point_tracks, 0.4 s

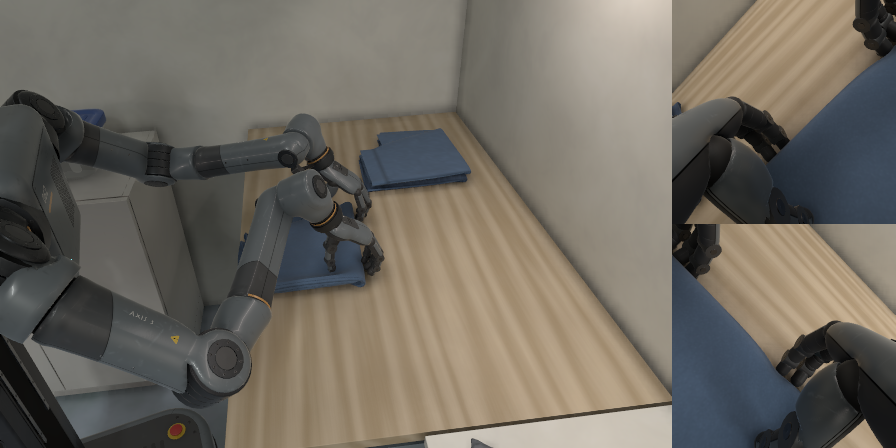R 28 82 1054, -6 82 56, 96 -11 25, 58, tips 17 10 123, 27 84 125, 6 84 124, -16 84 121. L 16 -21 1200, -6 80 59, -99 -10 3, 58, tips 17 -10 123, 27 -84 125, 6 -84 124, -16 -84 121. Base. Camera 705, -4 -81 -58
0: (352.8, 214.5, 0.986)
1: (330.5, 264.8, 1.044)
2: (366.0, 260.0, 1.064)
3: (0.017, 0.010, 0.123)
4: (0.027, 0.084, 0.125)
5: (0.006, 0.084, 0.124)
6: (-0.016, 0.084, 0.121)
10: (345.6, 170.6, 1.129)
11: (325.5, 212.6, 1.201)
12: (358.2, 215.9, 1.199)
13: (0.017, -0.010, 0.123)
14: (0.027, -0.084, 0.125)
15: (0.006, -0.084, 0.124)
16: (-0.016, -0.084, 0.121)
base: (0.000, 0.000, 0.000)

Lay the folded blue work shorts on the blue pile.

0: (352.6, 216.5, 0.989)
1: (330.4, 266.6, 1.047)
2: (365.8, 261.7, 1.067)
5: (0.006, 0.085, 0.125)
10: (345.3, 173.0, 1.132)
11: (325.3, 214.7, 1.205)
12: (357.9, 218.0, 1.202)
13: (0.017, -0.009, 0.123)
